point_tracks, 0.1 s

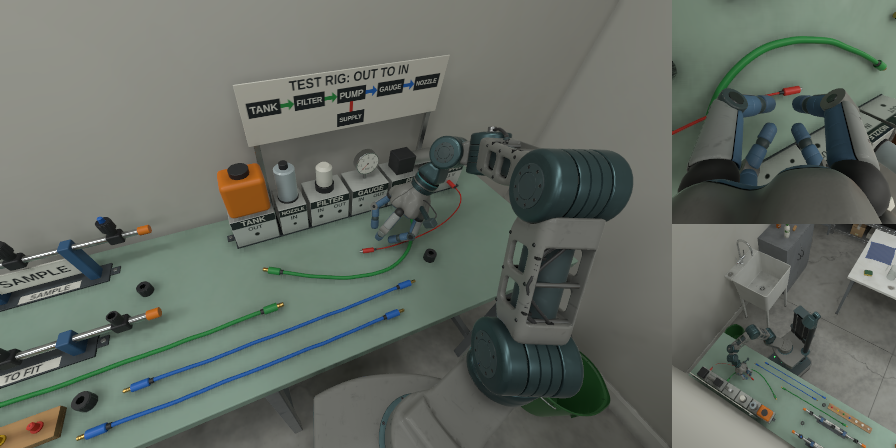R 132 19 761, -45 66 60, -74 -65 17, 38, tips 0 -28 157, 28 0 157, 0 28 157, -28 0 157. Base. Head -4 47. Camera 635, 0 -68 -73
0: (410.1, 198.3, 0.689)
1: (391.5, 236.8, 0.756)
2: (375.2, 223.0, 0.766)
3: (0.000, -0.028, 0.157)
4: (0.028, 0.000, 0.157)
5: (0.000, 0.028, 0.157)
6: (-0.028, 0.000, 0.157)
base: (0.000, 0.000, 0.000)
head: (-0.066, 0.822)

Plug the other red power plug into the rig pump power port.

0: (408.9, 201.0, 0.691)
1: (388.8, 239.0, 0.757)
2: (372.8, 224.6, 0.765)
